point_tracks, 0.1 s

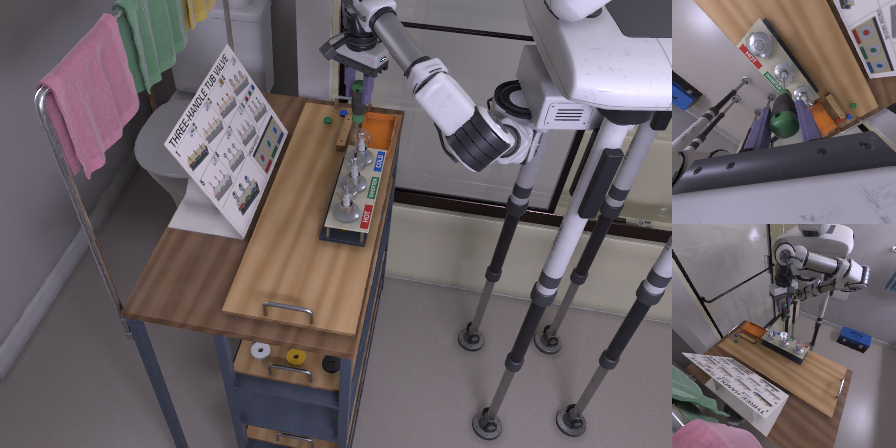R 48 -279 1332, -1 70 72, -78 -46 43, 33. Camera 1096, 2 -69 -72
0: (359.8, 42.7, 1.246)
1: (367.3, 97.9, 1.320)
2: (347.7, 88.8, 1.343)

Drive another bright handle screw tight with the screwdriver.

0: (359.8, 44.9, 1.249)
1: (366.2, 99.3, 1.325)
2: (348.6, 90.8, 1.346)
